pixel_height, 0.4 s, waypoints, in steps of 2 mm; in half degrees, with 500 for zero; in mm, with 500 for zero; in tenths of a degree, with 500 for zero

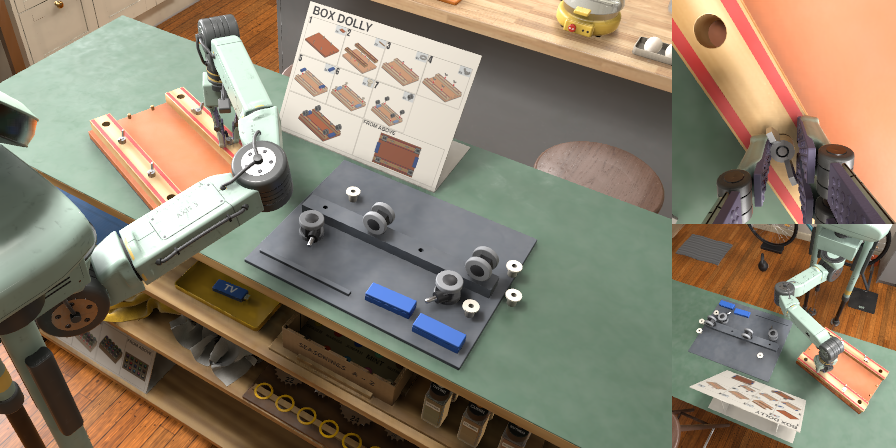R -215 944 1254, -1 100 0, -99 -1 -13, 17. Base. Camera 1894, 2 69 72, 100 -2 0

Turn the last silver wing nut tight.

R228135475500599499483 B500500500
